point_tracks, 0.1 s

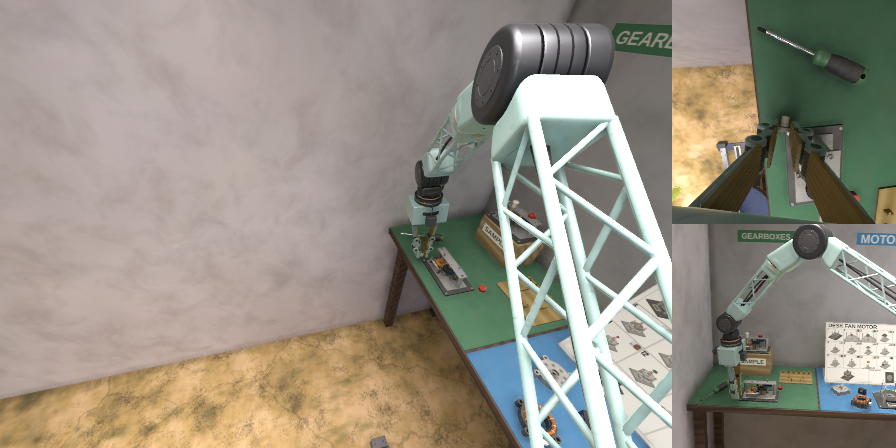R 336 106 1029, 11 79 61, 99 -9 -5, 19. Camera 1598, 0 -77 -63
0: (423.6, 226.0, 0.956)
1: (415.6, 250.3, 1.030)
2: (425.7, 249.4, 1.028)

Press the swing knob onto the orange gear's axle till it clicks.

0: (417.5, 224.9, 0.952)
1: (416.8, 250.4, 1.018)
2: (423.7, 248.3, 1.017)
